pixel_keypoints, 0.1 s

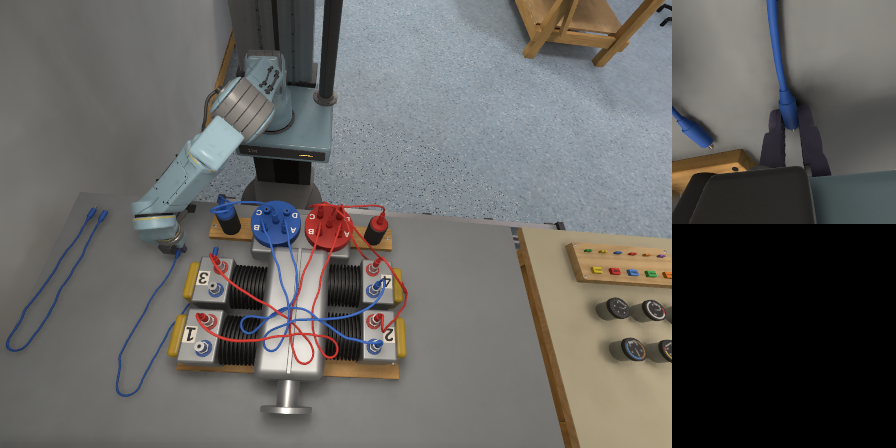R -436 69 901, -10 46 88, -99 -14 -4, 13. Base. Camera 883, 10 -46 -88

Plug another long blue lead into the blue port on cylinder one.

R328513492355537499337534498 B500500500
